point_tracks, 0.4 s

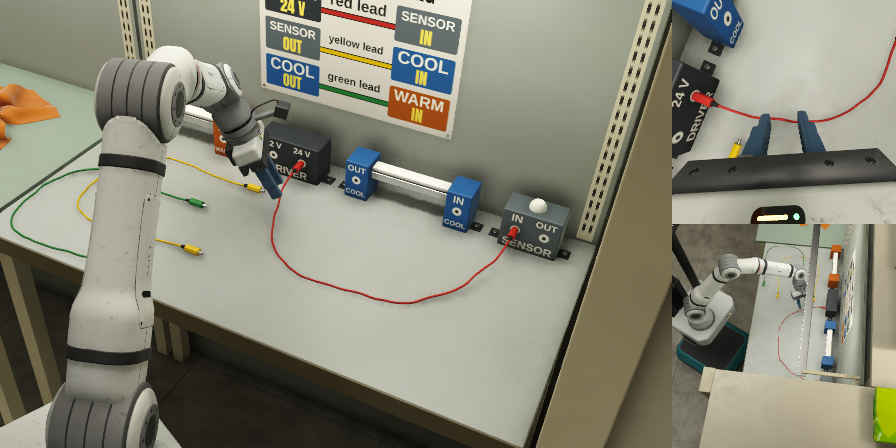R -113 -72 1448, 40 72 57, 2 62 -79, 32. Camera 917, 4 -79 -61
0: (244.2, 134.4, 1.379)
1: (274.8, 176.6, 1.468)
2: (273.7, 192.7, 1.427)

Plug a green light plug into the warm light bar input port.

0: (190.1, 122.3, 1.406)
1: (225.3, 168.6, 1.484)
2: (215.8, 183.7, 1.444)
